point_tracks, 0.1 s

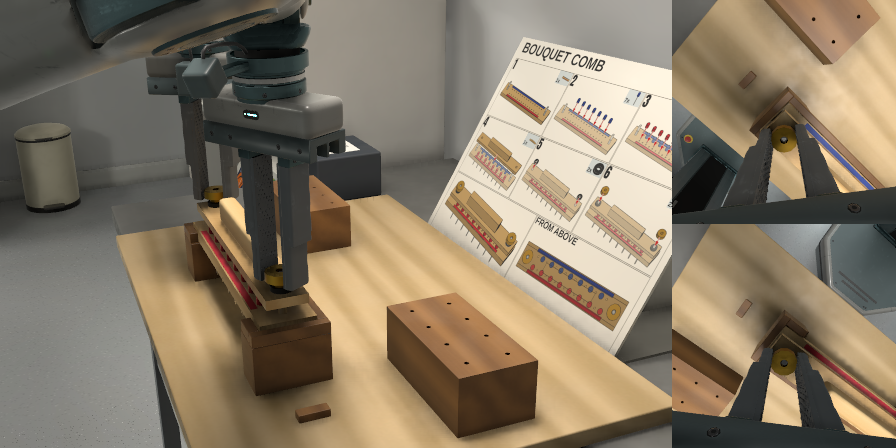R -52 42 783, 3 93 35, -77 -21 61, 27. L -145 -42 1017, 3 94 35, 96 7 -27, 27. Camera 441, -3 -94 -35
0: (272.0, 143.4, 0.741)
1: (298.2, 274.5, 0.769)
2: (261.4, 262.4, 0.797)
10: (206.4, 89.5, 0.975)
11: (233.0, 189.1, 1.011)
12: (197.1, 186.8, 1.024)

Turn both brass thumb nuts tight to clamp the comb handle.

0: (271.0, 143.4, 0.741)
1: (280.4, 272.5, 0.774)
2: (276.9, 264.1, 0.793)
10: (206.1, 90.3, 0.975)
11: (218.3, 190.8, 1.009)
12: (210.6, 186.8, 1.025)
